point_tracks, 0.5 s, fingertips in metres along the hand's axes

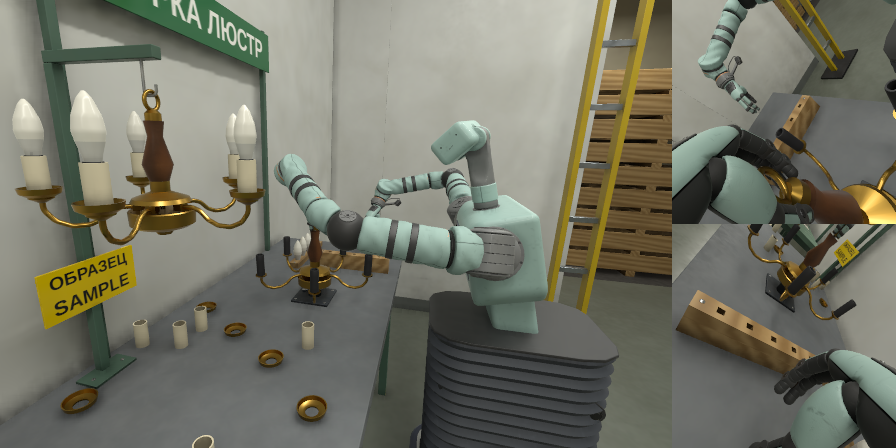R 154 32 1469, -2 97 24, -71 16 -69, 46, tips 13 10 105, 20 68 105, 5 68 106. L -64 6 1052, -2 97 24, -57 18 -80, 24, tips 13 -21 105, 19 -57 105, 5 -57 105. Base. Camera 498, 2 -97 -24
0: (371.7, 203.3, 1.440)
1: (375.1, 229.1, 1.492)
2: (365.5, 231.7, 1.446)
3 thumb: (0.013, 0.010, 0.105)
4 index: (0.020, 0.068, 0.105)
5 middle: (0.005, 0.068, 0.106)
10: (314.6, 186.5, 1.024)
11: (310.0, 226.1, 1.035)
12: (318.7, 223.5, 1.070)
13 thumb: (0.013, -0.021, 0.105)
14 index: (0.019, -0.057, 0.105)
15 middle: (0.005, -0.057, 0.105)
base: (0.000, 0.000, 0.000)

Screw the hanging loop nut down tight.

0: (371.6, 203.2, 1.439)
1: (375.1, 229.0, 1.491)
2: (365.4, 231.7, 1.445)
3 thumb: (0.012, 0.009, 0.105)
5 middle: (0.005, 0.069, 0.106)
10: (314.7, 186.4, 1.023)
11: (316.8, 226.8, 1.027)
12: (312.3, 222.9, 1.075)
13 thumb: (0.013, -0.017, 0.104)
14 index: (0.020, -0.061, 0.105)
15 middle: (0.005, -0.061, 0.105)
